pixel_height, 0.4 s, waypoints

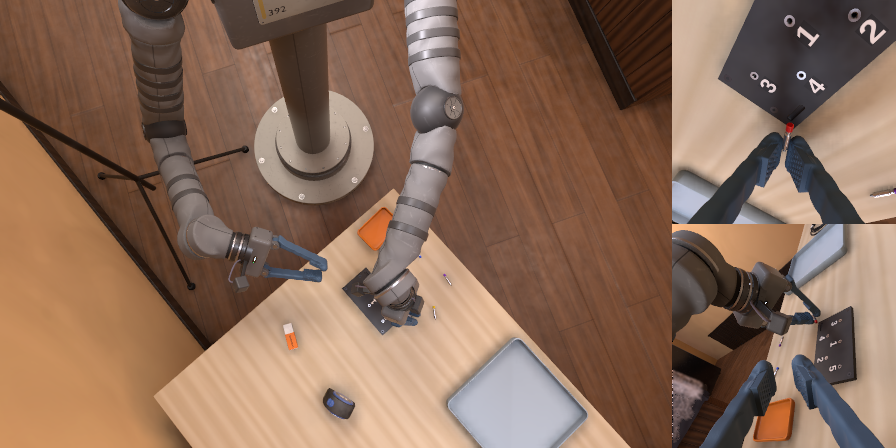R -37 913 40, 93 28 -25, -37 62 -69, 17. L 182 1020 -65, 32 89 -32, 40 18 90, 4. Camera 1053, 0 99 15, 100 0 0

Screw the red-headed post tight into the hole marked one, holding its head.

R331273125509501501500 L409309052501475515496
